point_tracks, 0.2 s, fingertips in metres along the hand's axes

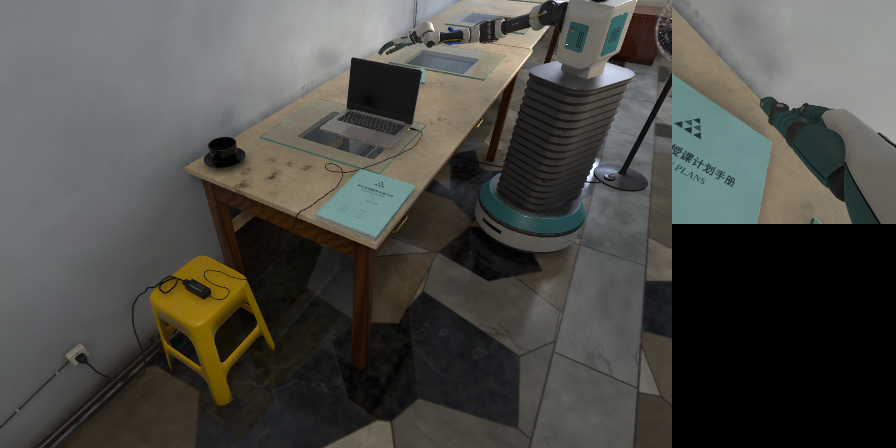R 310 -914 2211, -35 66 66, -92 -37 -11, 17, tips 69 88 87, 30 116 117, 6 124 124, -19 116 119, -43 99 102. Base. Camera 1579, -2 -76 -65
0: (401.1, 36.2, 2.131)
1: (394.3, 58.8, 2.212)
2: (388.2, 56.0, 2.209)
3 thumb: (0.069, 0.088, 0.087)
4 index: (0.030, 0.116, 0.117)
5 middle: (0.006, 0.124, 0.124)
6 ring: (-0.019, 0.116, 0.119)
7 little: (-0.043, 0.099, 0.102)
base: (0.000, 0.000, 0.000)

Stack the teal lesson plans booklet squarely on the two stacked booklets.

0: (400.7, 40.5, 2.146)
1: (393.9, 62.7, 2.227)
2: (387.9, 60.0, 2.223)
6 ring: (-0.019, 0.117, 0.119)
7 little: (-0.043, 0.099, 0.103)
